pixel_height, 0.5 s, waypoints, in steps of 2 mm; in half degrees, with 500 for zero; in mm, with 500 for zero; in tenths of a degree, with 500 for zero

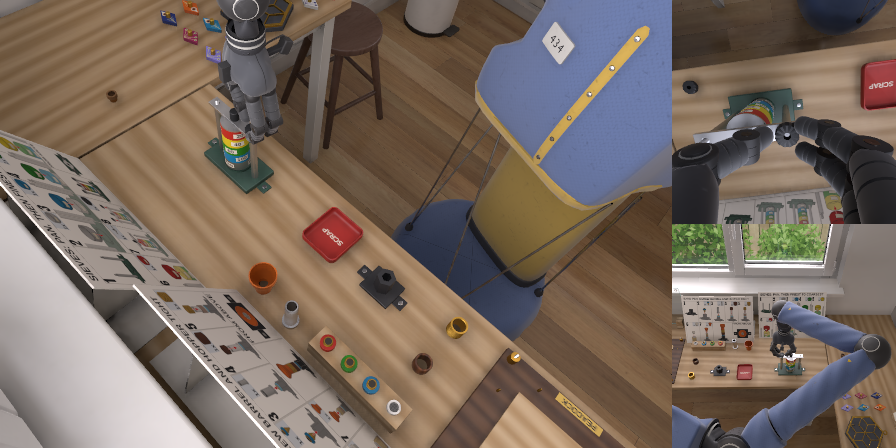R -81 701 632, 1 100 0, 58 0 -82, 22, tips 0 -23 176, 15 20 177, -15 24 178. Base. Camera 1621, 9 85 51, 99 -11 0

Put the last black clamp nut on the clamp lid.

R242095475500477500512t500494500i500507500m500505500 B500501500
